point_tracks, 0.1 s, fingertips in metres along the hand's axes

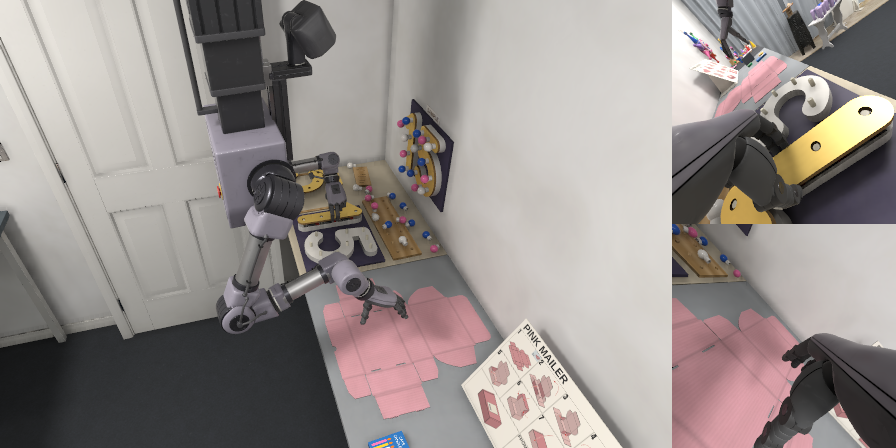R 136 275 1430, 6 84 54, 92 -25 29, 96, tips 15 -12 123, 26 105 124, 5 106 125, -16 106 122, -40 102 103. L -13 -40 1989, 2 77 64, -24 -62 75, 46, tips 15 -15 124, 23 -77 125, 5 -77 126, -12 -43 56, -28 -40 51. Base. Camera 2082, -2 -78 -63
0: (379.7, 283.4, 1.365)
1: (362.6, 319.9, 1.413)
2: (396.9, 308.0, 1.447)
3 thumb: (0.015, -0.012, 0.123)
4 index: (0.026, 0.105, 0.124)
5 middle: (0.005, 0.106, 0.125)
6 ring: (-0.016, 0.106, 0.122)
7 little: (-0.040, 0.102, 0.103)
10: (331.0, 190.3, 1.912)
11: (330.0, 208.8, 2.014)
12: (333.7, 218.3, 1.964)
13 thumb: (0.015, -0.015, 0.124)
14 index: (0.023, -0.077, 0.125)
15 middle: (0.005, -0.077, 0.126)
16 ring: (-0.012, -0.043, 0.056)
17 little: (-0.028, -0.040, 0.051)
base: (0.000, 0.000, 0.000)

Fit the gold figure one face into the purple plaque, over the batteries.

0: (379.8, 283.4, 1.365)
1: (362.7, 319.8, 1.413)
2: (397.0, 308.0, 1.447)
10: (331.0, 191.3, 1.915)
11: (330.4, 210.8, 2.011)
12: (333.3, 218.2, 1.972)
13 thumb: (0.016, -0.038, 0.120)
14 index: (0.022, -0.065, 0.123)
15 middle: (0.005, -0.064, 0.123)
17 little: (-0.027, -0.040, 0.051)
